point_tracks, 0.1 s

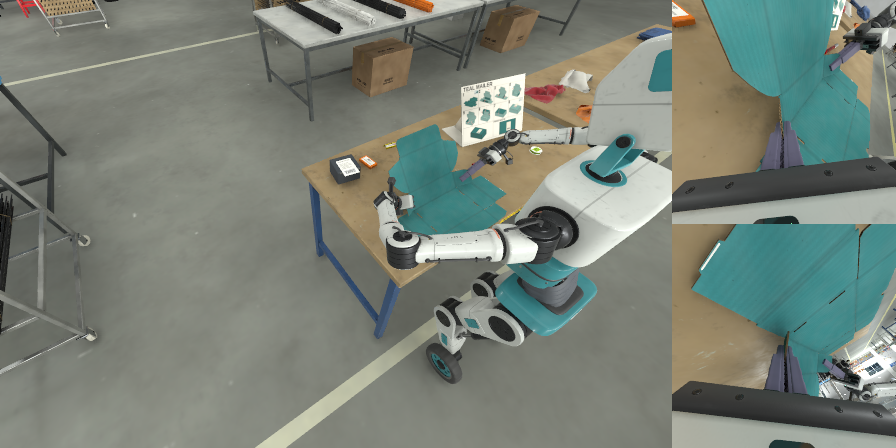R 596 -217 1321, -70 63 34, -14 34 -93, 2. L 315 -77 1210, 56 0 83, 82 -14 -55, 2. Base. Camera 1721, -1 -63 -78
0: (483.7, 159.1, 1.280)
1: (460.7, 176.6, 1.331)
2: (462.0, 177.5, 1.310)
10: (397.7, 203.4, 1.111)
11: (410.4, 204.7, 1.204)
12: (405.5, 205.6, 1.216)
base: (0.000, 0.000, 0.000)

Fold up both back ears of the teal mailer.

0: (483.3, 160.2, 1.292)
1: (460.1, 176.8, 1.332)
2: (461.8, 177.9, 1.314)
10: (395.4, 206.0, 1.116)
11: (409.5, 205.6, 1.206)
12: (405.1, 205.8, 1.218)
